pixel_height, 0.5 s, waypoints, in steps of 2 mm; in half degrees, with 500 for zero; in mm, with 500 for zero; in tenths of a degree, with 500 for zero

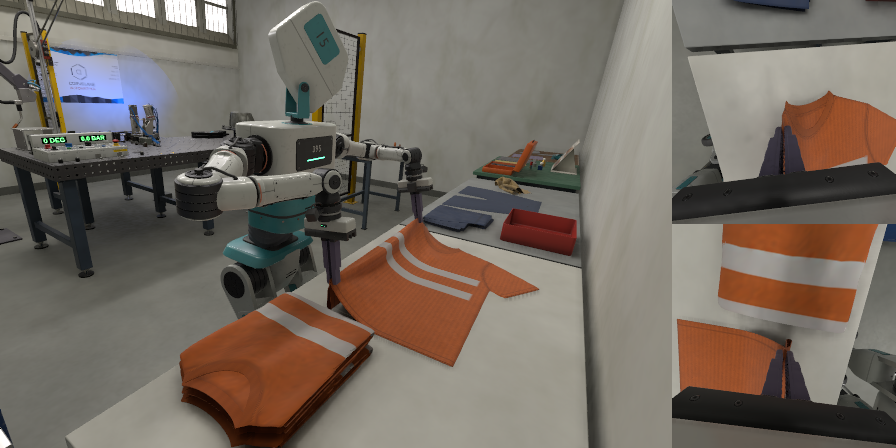R 16 446 819, 12 99 -7, -83 14 54, 6. L 360 446 1348, 20 97 -14, 81 -24 -53, 4. Base. Camera 1349, 2 34 94, 100 -5 0

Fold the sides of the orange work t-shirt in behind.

R322286433501500502499 L409225433500500499496
